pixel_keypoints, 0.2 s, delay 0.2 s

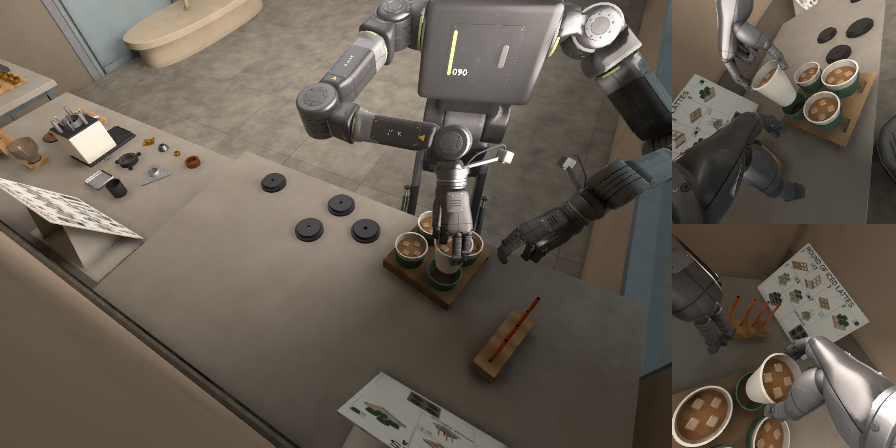R 258 42 776, 9 62 78, -3 78 -62, 73, tips 15 3 125, 24 91 126, 6 90 125, -10 43 56, -22 42 52. L 426 62 799, 8 62 78, 97 -23 8, 85, tips 15 3 124, 24 -97 125, 6 -97 125, -10 -40 66, -21 -39 59. Base. Camera 847, -9 -62 -78

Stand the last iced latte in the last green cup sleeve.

R621495553608524539614565555t501511500i499493500m500495499r500500500l501500500 L705489500708530500663548500t500500500i500500500m500499500r500500500l501500499 B500500500
